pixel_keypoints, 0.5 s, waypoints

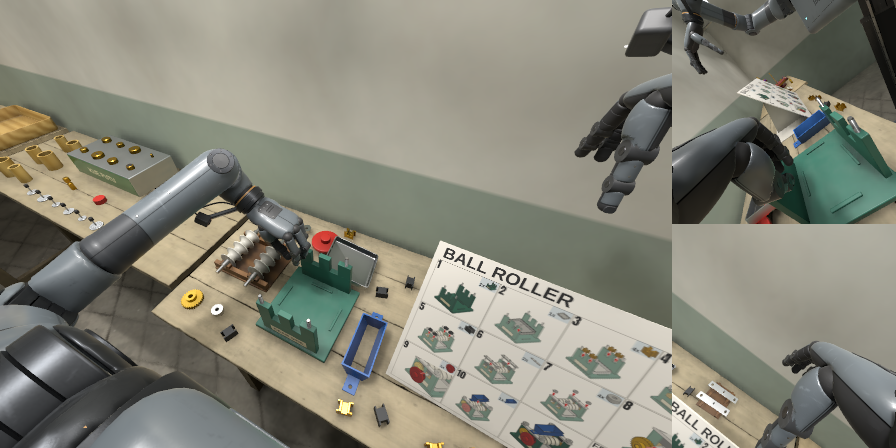R 322 -62 336, 0 71 70, 45 -63 63, 96, tips 17 -13 122, 29 106 123, 6 107 125, -18 107 121. L -98 71 614, 23 75 61, -88 -11 47, 9, tips 15 -34 122, 25 -60 126, 6 -59 125, -13 -40 66. Base. Head 27 44. Camera 1418, 0 -71 -70

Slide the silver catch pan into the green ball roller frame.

R849257506771463503755390503t500500500 L466425476470492490485496489t502504501i500497500m500496499r500500501 B500500500
